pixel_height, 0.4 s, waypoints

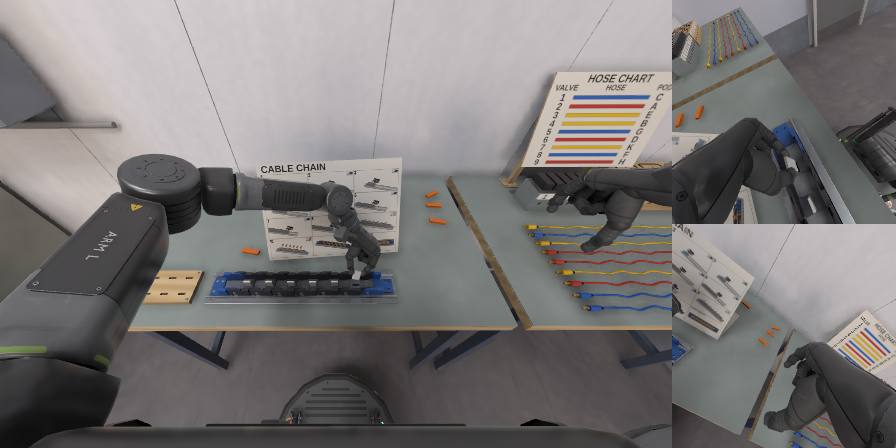R 401 289 258, 0 100 0, 0 0 100, 50, tips 15 3 124, 15 91 125, 7 44 74, -10 40 66, -22 39 59. L 60 540 314, -19 94 -28, -98 -19 1, 7, tips 15 -31 124, 15 -60 126, 6 -45 63, -10 -43 56, -22 -42 51. Base. Head 0 48. Camera 625, 0 74 67, 100 0 0

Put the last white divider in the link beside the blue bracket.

R570223336500501498500t500500500i500501500m500500500r500499499l500500500 L357272076500500500493t502485495i502515495m500500501r500500500l501501501 B500500500 E505498
